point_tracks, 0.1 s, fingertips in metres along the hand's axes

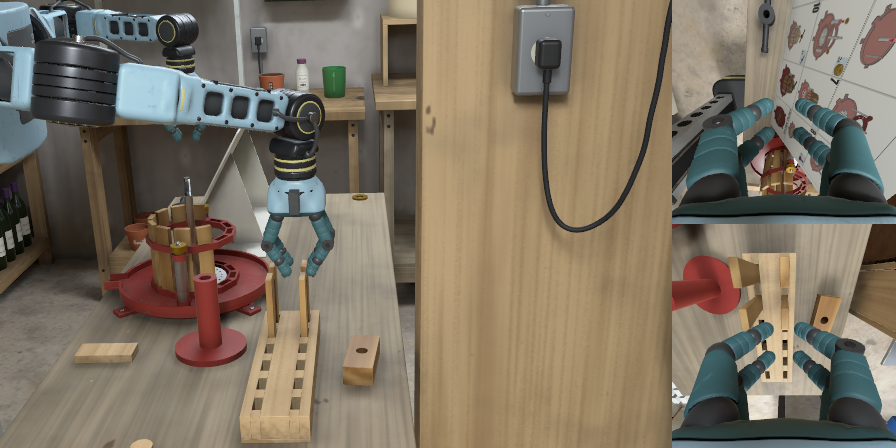R -54 57 1148, 3 94 33, 100 -2 -3, 21, tips 19 -18 131, 19 18 131, -19 18 131, -19 -18 131. L -325 -197 1700, 3 94 33, 99 -8 15, 21, tips 18 19 131, 19 -18 131, -19 -19 131, -19 19 131. Base. Camera 596, -3 -94 -33
0: (295.1, 183.2, 1.108)
1: (284.8, 261.7, 1.148)
2: (312.3, 261.2, 1.147)
3 thumb: (0.019, -0.018, 0.131)
4 index: (0.019, 0.018, 0.131)
5 middle: (-0.019, 0.018, 0.131)
6 ring: (-0.019, -0.018, 0.131)
10: (180.9, 77.4, 1.660)
11: (195.6, 132.1, 1.703)
12: (176.3, 133.3, 1.696)
13 thumb: (0.018, 0.019, 0.131)
14 index: (0.019, -0.018, 0.131)
15 middle: (-0.019, -0.019, 0.131)
16 ring: (-0.019, 0.019, 0.131)
base: (0.000, 0.000, 0.000)

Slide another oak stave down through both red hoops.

0: (295.6, 184.7, 1.108)
1: (285.7, 263.2, 1.148)
2: (313.2, 262.7, 1.147)
3 thumb: (0.019, -0.019, 0.131)
4 index: (0.019, 0.019, 0.131)
5 middle: (-0.019, 0.018, 0.130)
10: (180.7, 77.3, 1.660)
11: (195.5, 132.0, 1.703)
12: (176.1, 133.2, 1.697)
14 index: (0.019, -0.019, 0.131)
16 ring: (-0.019, 0.020, 0.131)
